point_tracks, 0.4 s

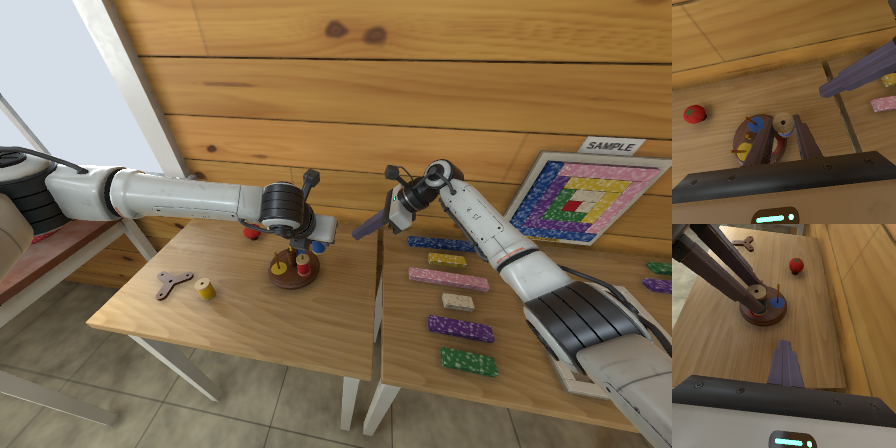R 60 28 630, -62 47 62, 26 -62 74, 0. L -46 42 593, 13 26 96, 97 14 -17, 34. Base. Camera 544, 0 -77 -64
0: (390.4, 211.0, 0.556)
1: (356.0, 235.4, 0.623)
2: (357.4, 230.7, 0.638)
10: (305.4, 228.0, 0.478)
11: (327.4, 240.6, 0.588)
12: (307.4, 237.5, 0.597)
base: (0.000, 0.000, 0.000)

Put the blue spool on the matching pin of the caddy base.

0: (390.4, 210.9, 0.556)
1: (356.1, 235.4, 0.623)
2: (357.5, 230.6, 0.638)
10: (279.4, 209.4, 0.505)
11: (303.2, 224.3, 0.616)
12: (286.2, 222.2, 0.624)
